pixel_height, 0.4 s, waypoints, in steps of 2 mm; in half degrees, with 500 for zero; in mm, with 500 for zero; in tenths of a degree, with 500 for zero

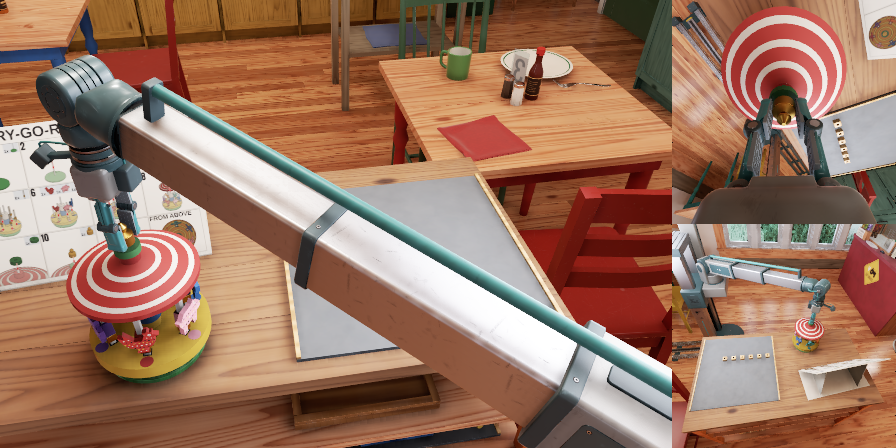R -319 550 660, 0 100 0, 23 0 97, 27. Base. Camera 1649, -1 63 78, 100 1 0

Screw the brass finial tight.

R121232550500622500490 B500500500
